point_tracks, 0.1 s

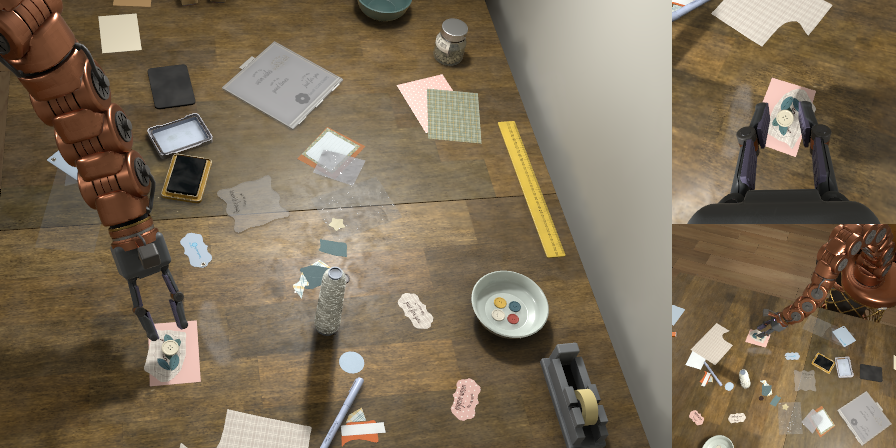R -250 146 1326, 29 94 20, -87 34 -35, 33. Camera 1234, 9 -59 -80
0: (137.4, 246.5, 1.301)
1: (181.2, 316.1, 1.335)
2: (147.4, 329.7, 1.316)

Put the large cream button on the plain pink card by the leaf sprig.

0: (129.2, 221.1, 1.287)
1: (173.5, 292.1, 1.321)
2: (139.2, 305.5, 1.303)
